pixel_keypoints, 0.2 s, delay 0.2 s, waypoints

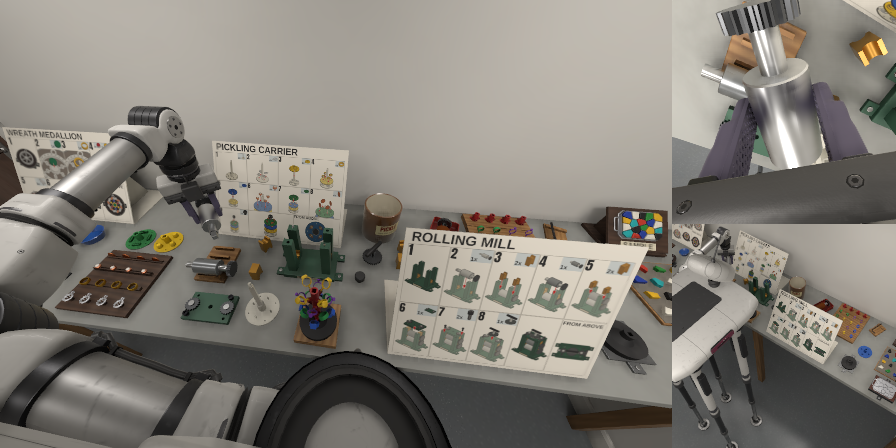R -328 -24 573, 0 70 72, 85 -37 37, 43. Base. Head 9 46. Camera 1457, 0 -70 -72

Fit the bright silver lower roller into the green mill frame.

R357417471368481487390476463 B500500500 E499500
